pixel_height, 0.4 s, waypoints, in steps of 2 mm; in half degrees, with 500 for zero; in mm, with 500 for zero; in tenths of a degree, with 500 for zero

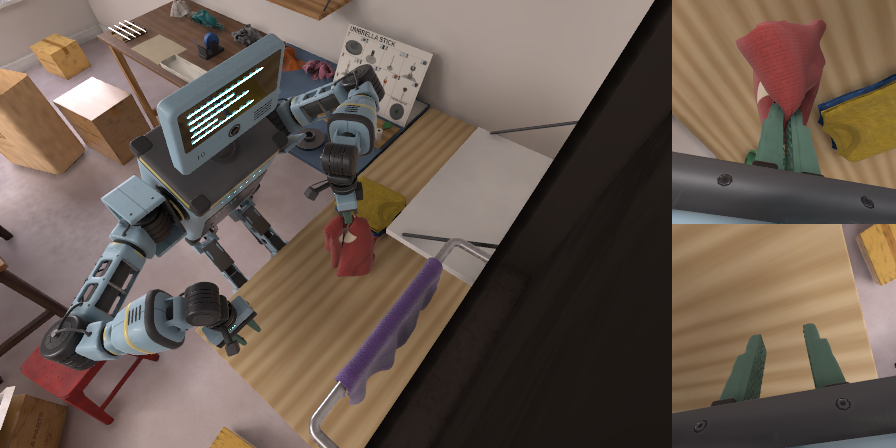R -254 911 318, 24 97 3, -73 20 -66, 36. L 1 807 598, 7 100 -6, -11 6 99, 4. Base. Camera 1854, -3 81 58, 100 4 0

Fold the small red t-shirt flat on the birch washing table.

R248333472 L349220521495479498496 B500500500
